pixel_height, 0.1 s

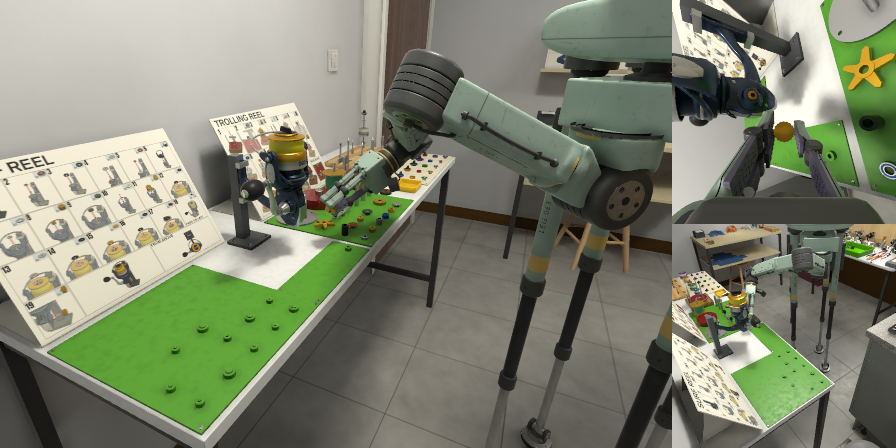R -2 328 853, -77 53 -35, 37 82 42, 25. Base. Camera 431, 0 41 91, 100 -1 0

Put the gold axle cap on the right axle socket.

R329198112467504511493 B500500500
